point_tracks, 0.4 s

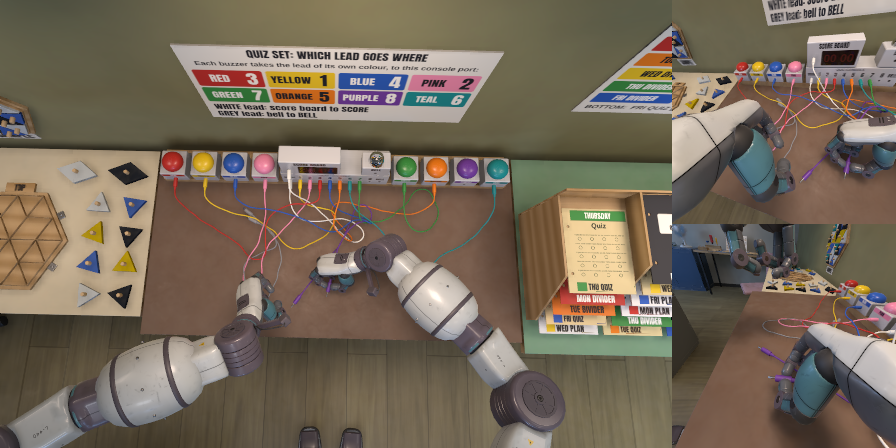R -23 181 1192, -15 60 79, -94 -33 7, 0, tips 25 42 133, 28 68 136, 9 56 78. L -157 191 1054, 35 21 91, 51 77 -37, 10, tips 24 -36 133, 26 -80 135, 9 -55 93. Base. Camera 1236, 1 -22 -98
0: (333.2, 263.8, 1.098)
1: (330.5, 286.2, 1.192)
2: (324.0, 283.9, 1.193)
3: (0.025, 0.042, 0.133)
4: (0.028, 0.068, 0.136)
5: (0.009, 0.056, 0.078)
10: (248.9, 294.5, 0.944)
11: (276.9, 301.7, 1.048)
12: (271.5, 291.8, 1.059)
13: (0.024, -0.036, 0.133)
14: (0.026, -0.080, 0.135)
15: (0.009, -0.055, 0.093)
base: (0.000, 0.000, 0.000)

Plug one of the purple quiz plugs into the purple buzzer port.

0: (335.9, 254.8, 1.068)
1: (332.9, 278.5, 1.161)
2: (326.3, 276.2, 1.163)
3: (0.025, 0.046, 0.132)
4: (0.028, 0.064, 0.133)
5: (0.009, 0.055, 0.079)
10: (248.9, 294.5, 0.944)
11: (276.9, 301.8, 1.048)
12: (271.5, 291.7, 1.060)
14: (0.025, -0.080, 0.136)
